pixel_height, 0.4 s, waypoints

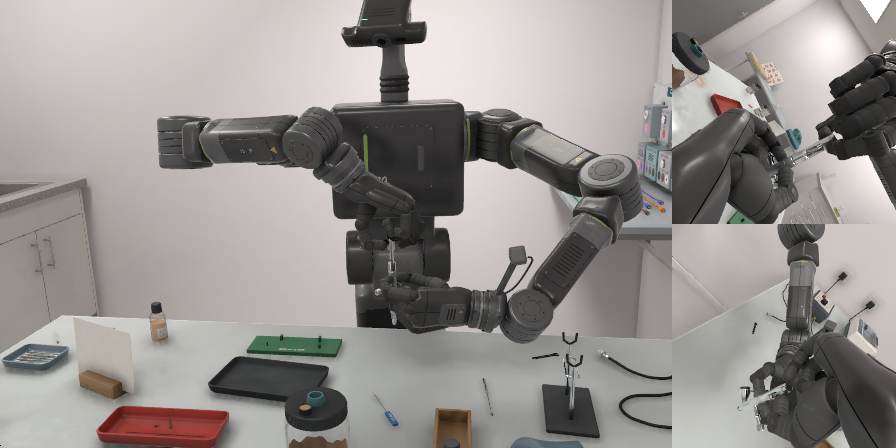R 78 279 928, 7 100 3, 100 -7 4, 8, tips 17 31 107, 18 64 108, 7 44 74, -10 40 66, -22 40 59. L 69 325 939, -70 -21 68, 70 -2 72, 0, tips 18 -36 106, 19 -55 108, 7 -45 62, -11 -43 55, -23 -42 51. Base. Camera 502, -1 24 97, 100 4 0

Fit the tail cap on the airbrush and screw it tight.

R394250222498402497500t500500500i500500500m500500500r500500500l501499501 L387277176t502481489i505520482m500500499r501500500l501500499 B500500501
